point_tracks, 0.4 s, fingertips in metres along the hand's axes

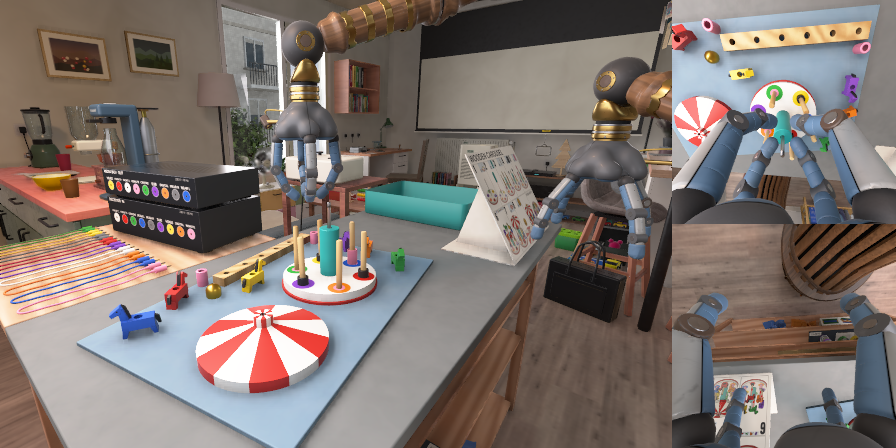R 517 14 715, 1 96 28, -100 1 -3, 195, tips 0 -110 179, 109 0 179, 0 109 179, -109 0 179. L -60 -70 749, 1 96 28, -21 -27 94, 32, tips 0 26 179, 26 0 179, 0 -26 179, -27 0 179. Base. Camera 346, 0 -96 -28
0: (601.9, 170.7, 0.681)
1: (641.6, 229.1, 0.717)
2: (537.6, 230.7, 0.712)
3 thumb: (0.000, -0.110, 0.179)
4 index: (0.109, 0.000, 0.179)
5 middle: (0.000, 0.109, 0.179)
6 ring: (-0.109, 0.000, 0.179)
10: (304.7, 132.1, 0.716)
11: (305.1, 188.2, 0.773)
12: (308.4, 192.6, 0.724)
13 thumb: (0.000, 0.026, 0.179)
14 index: (0.026, 0.000, 0.179)
15 middle: (0.000, -0.026, 0.179)
16 ring: (-0.027, 0.000, 0.179)
base: (0.000, 0.000, 0.000)

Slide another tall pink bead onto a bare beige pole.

0: (602.2, 170.5, 0.681)
1: (642.0, 228.9, 0.717)
2: (537.9, 230.6, 0.712)
10: (256.9, 143.1, 0.702)
11: (258.1, 199.4, 0.759)
12: (263.5, 204.5, 0.712)
15 middle: (0.000, -0.027, 0.179)
